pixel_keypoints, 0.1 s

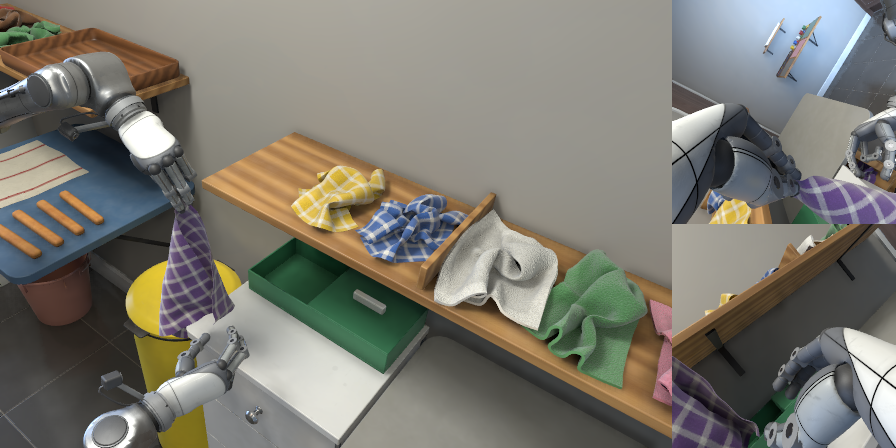R -211 204 933, 6 -48 87, 99 -10 -13, 34, tips 15 26 134, 26 75 135, 7 76 135, -11 43 71. L -256 -39 866, 35 73 59, -60 -31 74, 0, tips 18 -46 135, 26 -56 136, 7 -51 135, -11 -46 60. Base. Camera 1637, 7 -80 -60

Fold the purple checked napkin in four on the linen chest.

R360730521367659520396655517t500500500i500500500m500500500r500500500 L305375501344460503349467498t503477490i497512495m498510494r500500500 B500500500
